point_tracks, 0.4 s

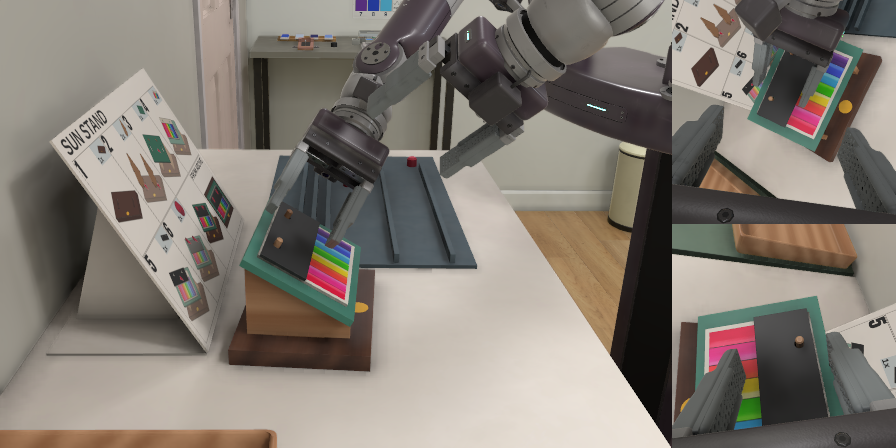R -33 -7 814, -42 81 -41, -85 -51 -14, 67. L 80 -91 725, -67 47 58, 74 52 43, 94. Base. Camera 443, 1 -92 -38
0: (349.1, 135.5, 0.864)
1: (338.5, 236.8, 0.821)
2: (271.8, 197.2, 0.808)
10: (513.1, 60.0, 0.655)
11: (453.4, 163.9, 0.749)
12: (374.7, 97.7, 0.700)
base: (0.000, 0.000, 0.000)

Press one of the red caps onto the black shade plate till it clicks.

0: (364.5, 109.5, 0.863)
1: (354.8, 209.6, 0.821)
2: (288.3, 169.7, 0.808)
10: (513.5, 59.6, 0.656)
11: (453.7, 163.6, 0.749)
12: (375.1, 97.4, 0.700)
